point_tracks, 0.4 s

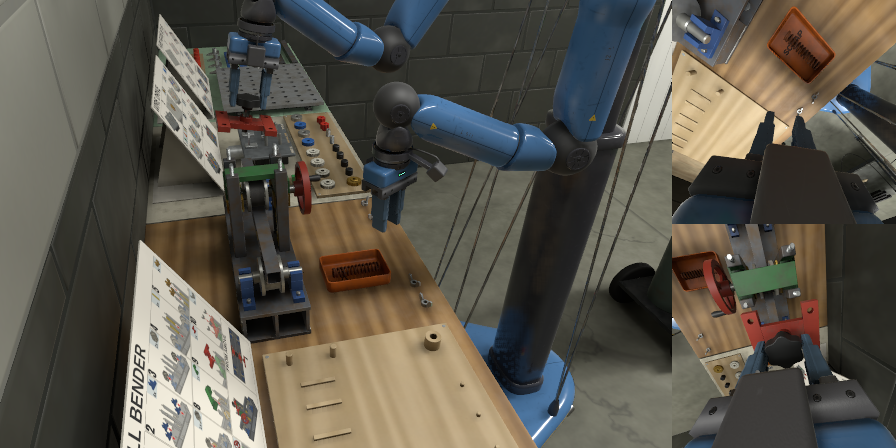R -176 -247 1080, -19 86 47, -95 -4 -31, 49. L 94 -8 1004, -2 83 56, 72 -38 58, 28. Base. Camera 758, 1 -83 -56
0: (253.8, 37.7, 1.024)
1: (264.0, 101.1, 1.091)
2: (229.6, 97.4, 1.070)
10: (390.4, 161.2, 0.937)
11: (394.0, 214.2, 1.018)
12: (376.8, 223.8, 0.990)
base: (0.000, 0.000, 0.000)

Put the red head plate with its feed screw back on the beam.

0: (250.4, 52.2, 0.953)
1: (266.8, 116.8, 1.022)
2: (235.1, 117.5, 1.008)
10: (426.2, 206.9, 0.982)
11: (428.6, 255.0, 1.061)
12: (410.0, 263.2, 1.039)
